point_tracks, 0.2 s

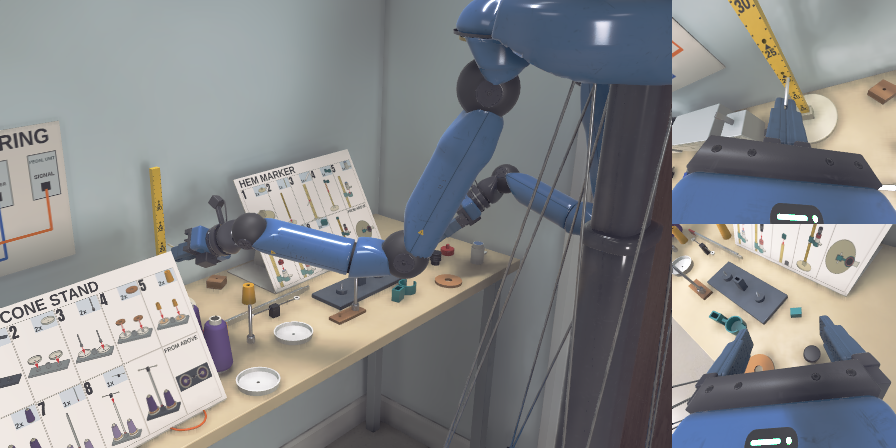R 261 13 1946, -79 58 20, -3 -36 93, 94. L -351 67 1642, -78 23 58, 62 32 71, 3. Base. Camera 822, 1 -93 -36
0: (471.9, 201.3, 1.922)
1: (437.7, 236.2, 1.892)
2: (430.9, 220.5, 1.999)
10: (214.4, 241.2, 1.573)
11: (181.2, 254.6, 1.651)
12: (173.1, 251.6, 1.634)
base: (0.000, 0.000, 0.000)

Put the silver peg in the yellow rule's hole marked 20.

0: (471.9, 201.3, 1.922)
1: (437.7, 236.2, 1.892)
2: (431.0, 220.5, 1.999)
10: (211.9, 240.0, 1.574)
11: (177.3, 253.5, 1.649)
12: (170.4, 251.4, 1.634)
